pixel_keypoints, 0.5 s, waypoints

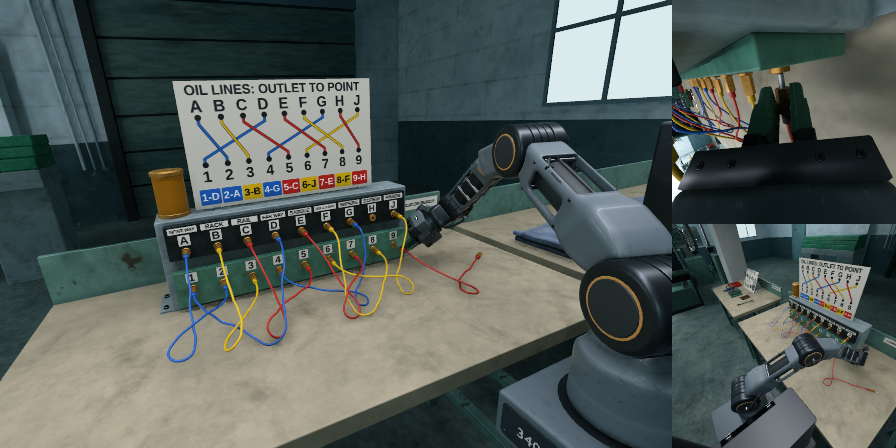R 199 61 1022, -71 60 36, 70 53 48, 15. Base. Camera 452, -5 -95 -30

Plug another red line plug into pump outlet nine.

R595490511561524515565529507 B500500500
